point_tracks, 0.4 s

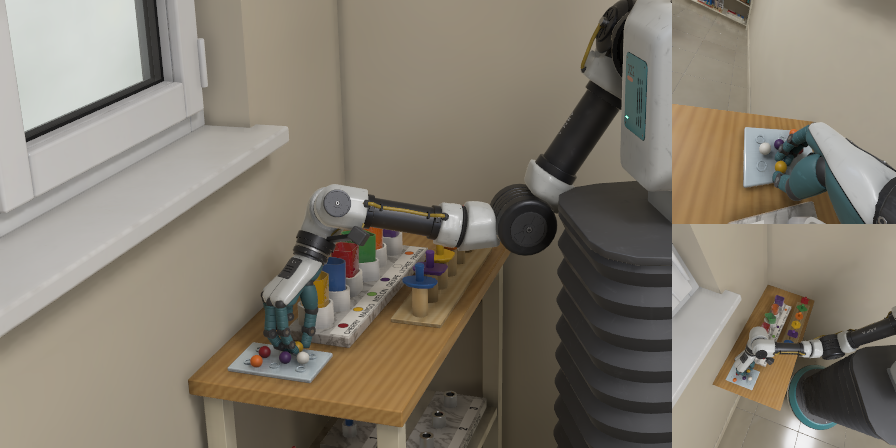R -61 192 1771, 13 96 23, -80 24 -56, 13, tips 15 34 124, 24 61 125, 7 64 125, -10 40 62, -21 39 57. Base. Camera 809, -5 -94 -34
0: (286.9, 271.1, 1.743)
1: (305.7, 338.8, 1.780)
2: (288.8, 345.1, 1.761)
3: (0.015, 0.034, 0.124)
4: (0.024, 0.061, 0.125)
5: (0.007, 0.064, 0.125)
6: (-0.010, 0.040, 0.062)
7: (-0.021, 0.039, 0.057)
base: (0.000, 0.000, 0.000)

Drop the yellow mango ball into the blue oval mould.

0: (286.2, 235.4, 1.729)
1: (301.9, 305.6, 1.762)
2: (291.8, 309.2, 1.751)
3: (0.016, 0.039, 0.123)
4: (0.023, 0.058, 0.125)
5: (0.007, 0.061, 0.124)
6: (-0.010, 0.041, 0.060)
7: (-0.021, 0.040, 0.055)
